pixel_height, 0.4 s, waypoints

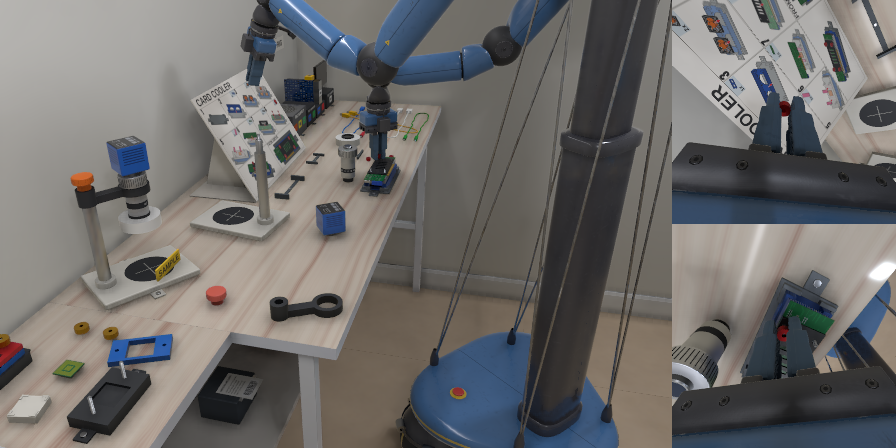R 107 584 1581, 0 100 0, 94 0 35, 13. L -225 360 1555, -29 94 17, 39 28 -88, 13. Base. Camera 646, -1 45 89, 100 2 0

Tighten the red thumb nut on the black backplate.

R377153061501602500487 L252078286500500500487 B500500500
